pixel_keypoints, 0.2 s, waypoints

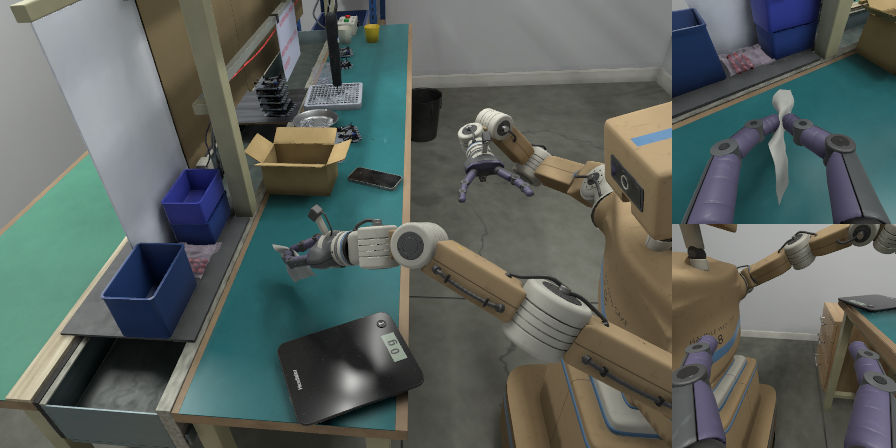R 360 -67 1082, -1 66 -75, -99 9 9, 126, tips 0 -74 146, 0 74 147. L -83 54 942, -64 7 76, 62 -54 57, 0, tips 0 6 147, 0 -10 147. Camera 1453, -9 -79 -61

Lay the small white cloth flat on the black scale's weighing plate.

R645410500689450500624459500 L496537499t500486493i500519492
